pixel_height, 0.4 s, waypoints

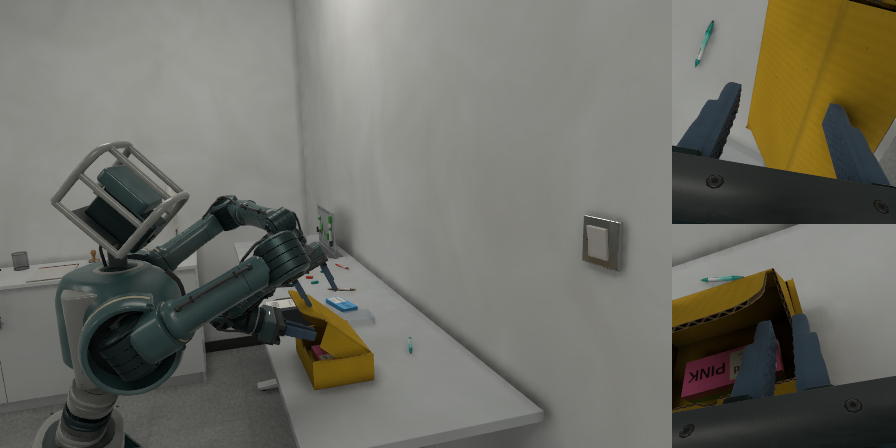R -86 476 1156, 91 37 20, 20 4 -98, 14. L -58 409 1242, 41 91 11, -87 43 -23, 64. Base. Camera 615, -1 18 98, 100 5 0

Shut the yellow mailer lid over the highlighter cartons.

R313340118497494489513 L320293206500500500501 B500500500
